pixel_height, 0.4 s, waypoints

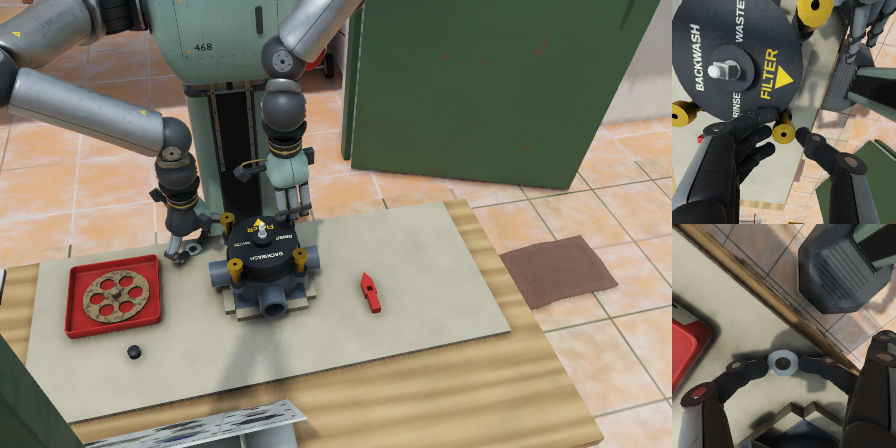R -265 917 767, -1 100 0, 51 0 86, 30, tips 0 -25 129, 23 99 133, 0 22 131, -23 103 129. L -62 772 765, 0 100 1, -37 -1 93, 26, tips 0 22 145, 23 -16 145, 0 -22 147, -23 -16 145. Base. Camera 930, 3 73 68, 100 -4 0

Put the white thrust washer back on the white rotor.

R193248016500500500483t500502499i500500499m500494498r500492507 L287199175500494500512t500507500i500489502m500494500r500491501
